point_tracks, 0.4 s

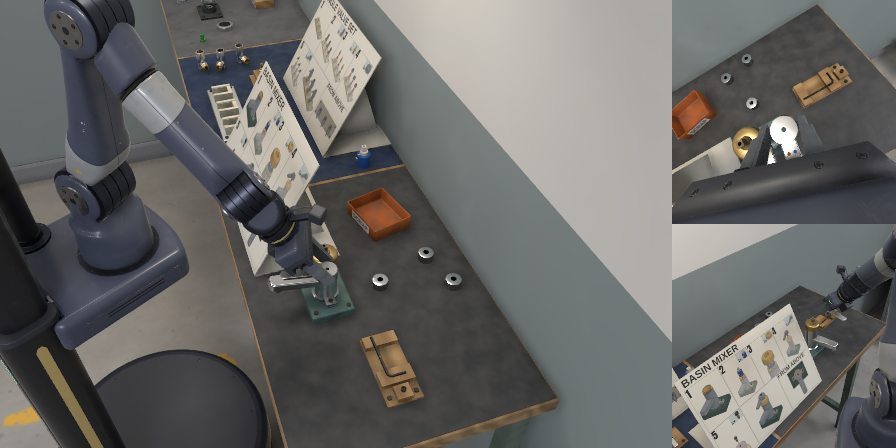R -17 81 1106, 57 56 60, 7 69 -72, 39. Base. Camera 1870, -1 -72 -69
0: (283.9, 230.9, 1.034)
1: (324.4, 255.8, 1.127)
2: (326.3, 280.4, 1.085)
base: (0.000, 0.000, 0.000)

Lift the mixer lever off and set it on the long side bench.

0: (290.2, 270.4, 1.025)
1: (330.2, 299.5, 1.110)
2: (328.4, 321.5, 1.074)
